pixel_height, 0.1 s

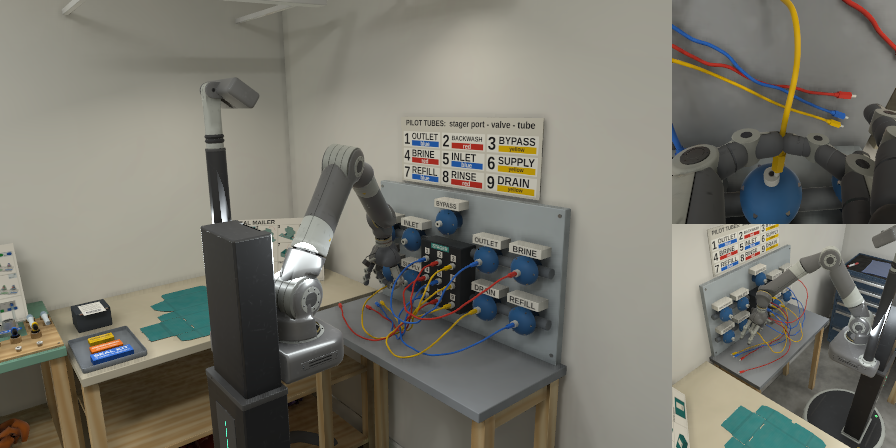R 168 679 1847, 10 98 18, -58 -9 81, 0, tips 0 -12 157, 30 95 176, 0 6 159, -30 95 176. Base. Camera 810, -1 23 97, 100 4 0

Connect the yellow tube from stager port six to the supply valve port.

R390287125500500500500t500511493i500500500m500482488r500500500 B500500500
